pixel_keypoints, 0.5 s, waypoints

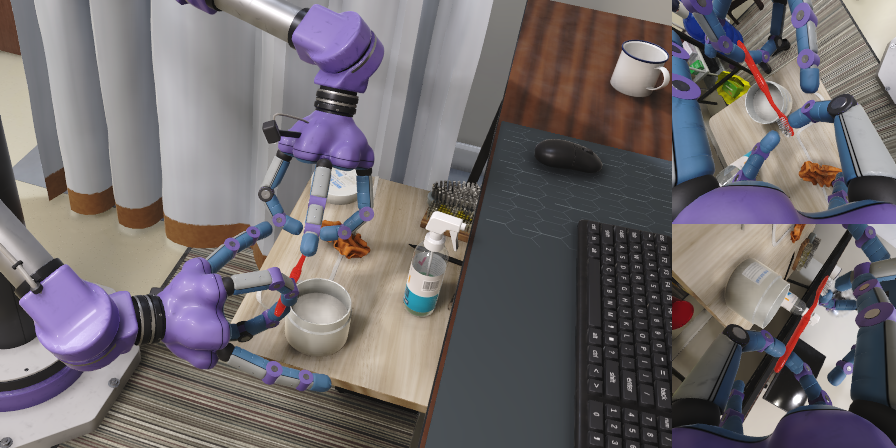R -60 105 991, 86 -5 51, 38 -61 -70, 3, tips 0 -11 162, 121 0 175, 0 12 163, -118 0 176. L -37 18 1078, -19 96 18, -98 -19 -4, 24, tips 0 22 162, 146 0 158, 0 -22 163, -147 0 157. Camera 849, 10 -75 -65

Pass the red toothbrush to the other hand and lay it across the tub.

R370630502453624500458613503t500503498i500500500m500493495 L500335499467453496500462496t500500500i500500500m500499500r501500501
